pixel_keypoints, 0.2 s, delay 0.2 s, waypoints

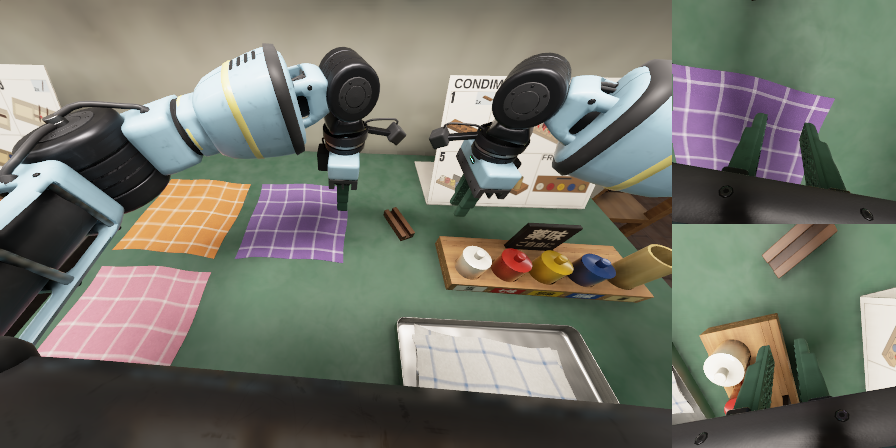R 246 -38 446, 1 61 79, 6 -79 61, 21. L 14 -54 459, 0 62 79, -6 78 -62, 33. Base. Head 4 52. Camera 456, 0 -61 -79

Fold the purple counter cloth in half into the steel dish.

R598389556579477541577452547 L467379555471467544474442542 B499500500 E498499
